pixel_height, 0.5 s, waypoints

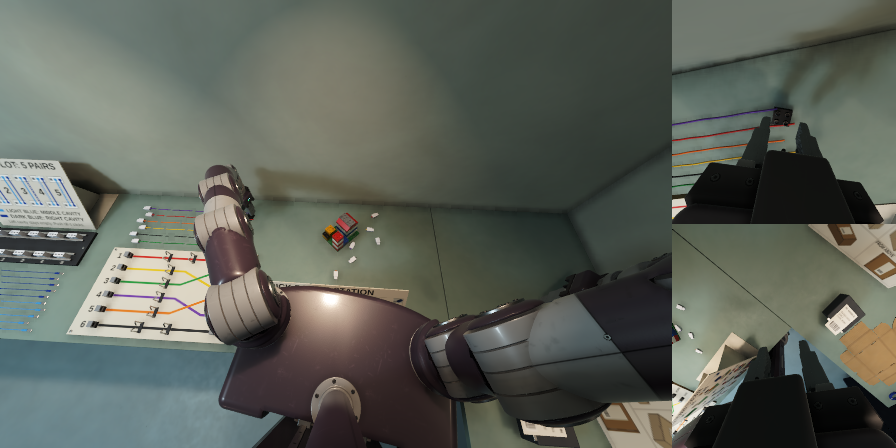R 462 525 94, 1 100 -1, 75 -1 -66, 42. L -382 873 572, 0 100 -1, 91 0 -41, 38. Base. Head 12 60. Camera 928, 0 87 50, 100 0 0

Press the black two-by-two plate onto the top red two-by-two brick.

R557310403500500500500 L248214022500500500503
